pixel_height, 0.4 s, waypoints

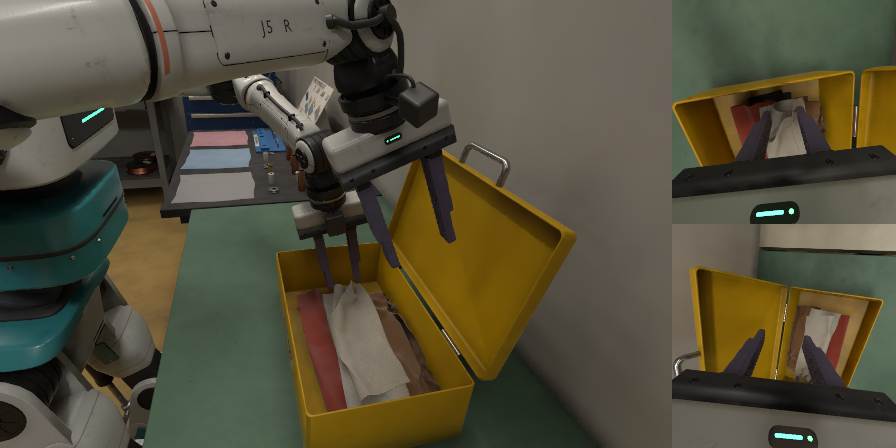R 110 242 418, 37 93 9, -90 38 -21, 65. L 25 442 624, 19 98 4, 96 -19 22, 44. Base. Camera 511, 1 46 89, 100 -3 0

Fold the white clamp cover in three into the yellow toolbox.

R418242270500500500500 L343275070500500500507 B500500500
